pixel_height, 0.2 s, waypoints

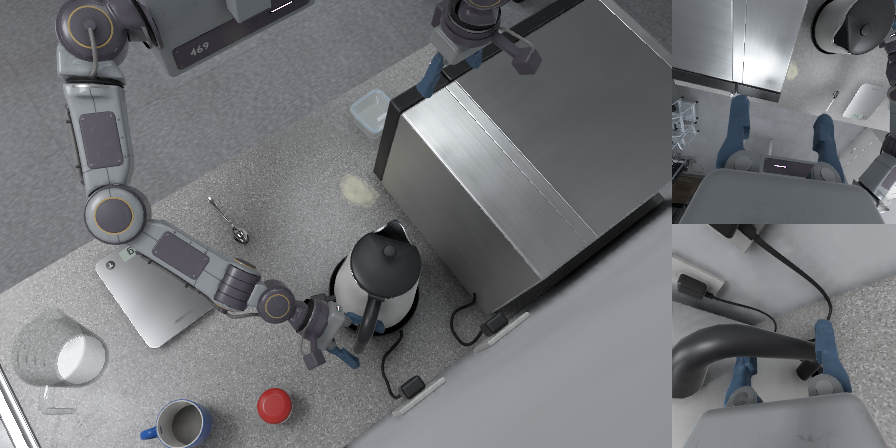R 89 949 141, 86 40 -32, -50 55 -67, 65. L 183 618 460, 0 100 0, -81 0 -58, 72. Base. Camera 1077, 4 93 36, 100 -4 0

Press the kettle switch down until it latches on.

R364343128500500500501 L449072459 B500500500
